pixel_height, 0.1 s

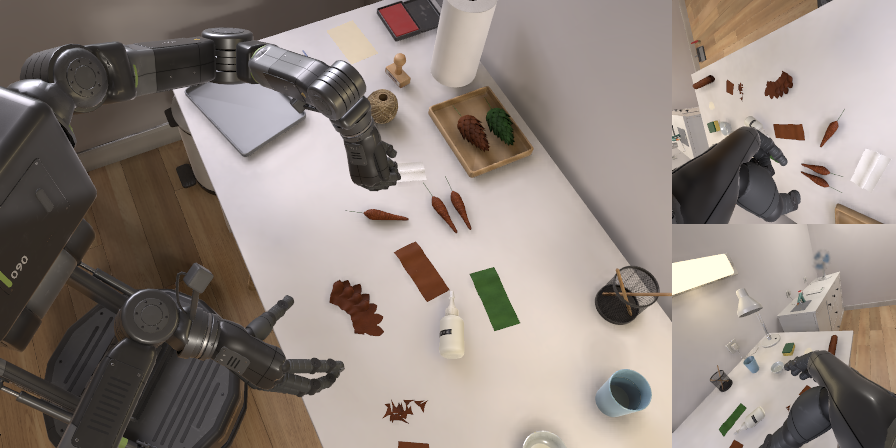R -30 843 282, 68 55 49, 58 1 -82, 96, tips 15 -12 123, 21 106 124, 4 106 125, -13 107 122, -28 104 102. L 102 968 642, 62 70 36, 12 -53 84, 22, tips 15 -21 125, 15 -72 126, 6 -44 74, -10 -40 66, -22 -38 59. Camera 1165, 1 88 48, 100 -1 0

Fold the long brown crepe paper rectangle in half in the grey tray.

R309334323 L396179184488483502499t500500500i500499500m500501500r500500499l500500500
